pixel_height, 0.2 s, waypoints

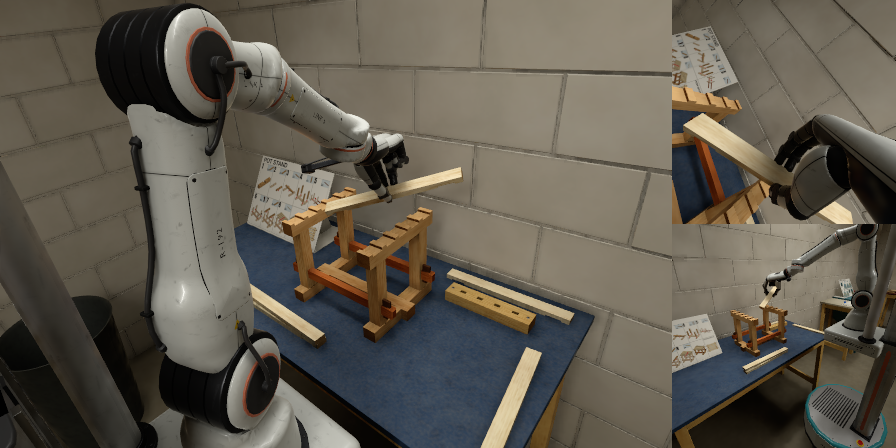R 87 419 935, 35 91 23, 18 -31 93, 29, tips 21 41 176, 34 92 178, 9 92 178, -14 60 80, -31 59 72. Base. Camera 804, -5 47 88, 100 10 0

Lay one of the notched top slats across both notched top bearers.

R385181387498514507485t503534488i497481494m499483493r500500500l501500500 B500500500
